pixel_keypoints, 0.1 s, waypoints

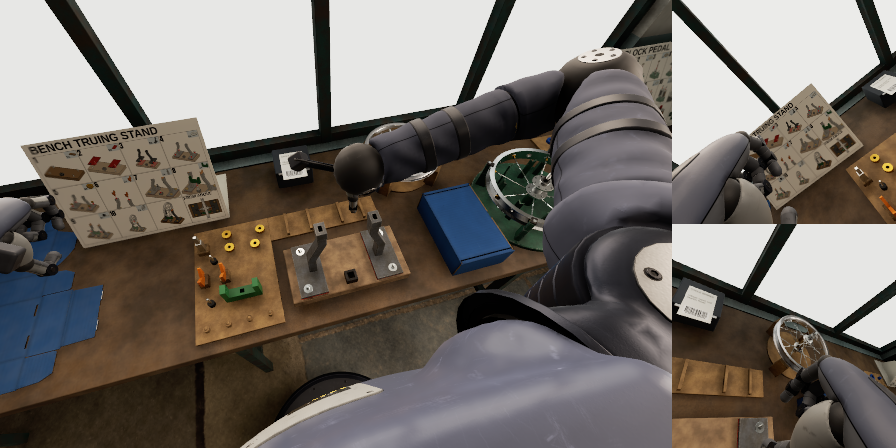R 45 -58 646, 1 55 84, 25 -81 53, 27, tips 15 18 125, 15 76 126, 6 44 74, -10 40 66, -22 39 59. L -417 29 451, -4 36 93, 20 91 -35, 21, tips 17 -22 106, 17 -72 108, 6 -43 74, -10 -40 66, -21 -39 60. Base. Head -27 57. Camera 772, 0 -55 -84

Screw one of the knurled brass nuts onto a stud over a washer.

R497378511496452512499432507t500499500i500499500m500500501r500500501l501500500 L145479499225544501228511497t499499500i500500501m500500500l500500500 B500500501 E501500
